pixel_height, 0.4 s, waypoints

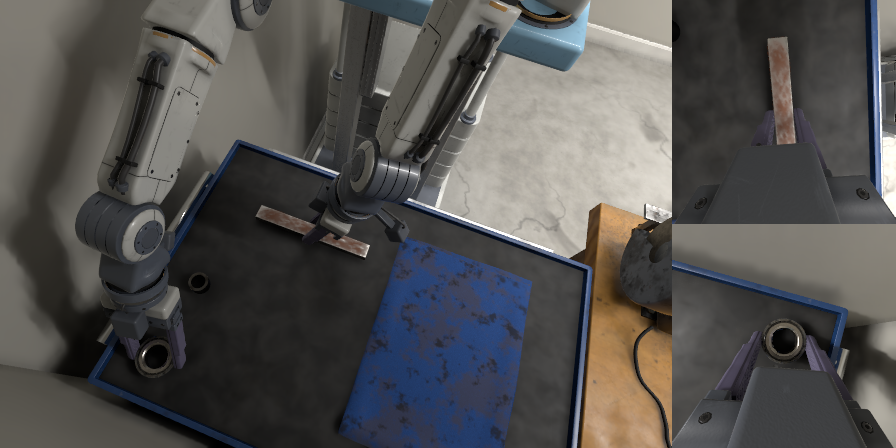R -214 613 78, -7 91 -41, -98 0 18, 56. L 5 608 281, -32 94 12, 35 0 94, 25. Camera 629, 7 90 43, 100 -7 0

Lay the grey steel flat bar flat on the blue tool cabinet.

R156353017501501501490 L312230016500500500476
